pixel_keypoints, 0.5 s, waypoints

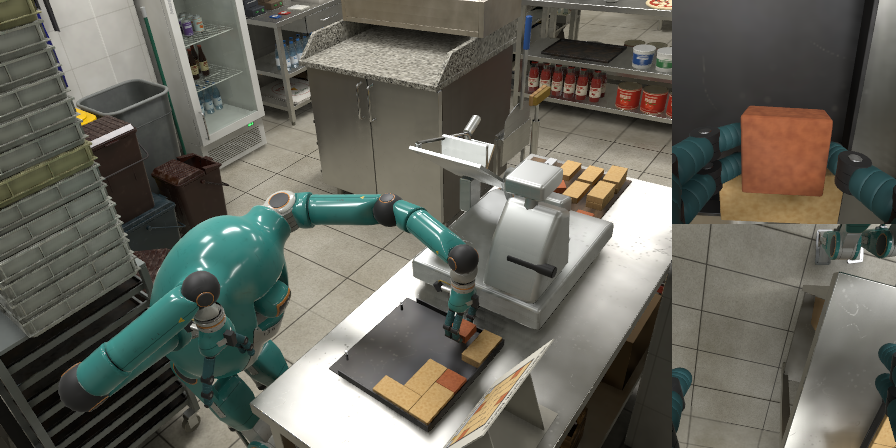R -229 317 1245, 12 82 56, 42 -55 72, 126, tips 0 -75 146, 12 74 147, -12 74 147. L 335 278 1552, 11 82 56, 67 -48 57, 49, tips 0 34 145, 12 -32 146, -12 -32 146. Base. Camera 1190, -12 -82 -56

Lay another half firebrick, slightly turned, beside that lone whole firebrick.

R379660500i500500500 L627618512632658508621676514t500493499i500506499m500505499 B500500500
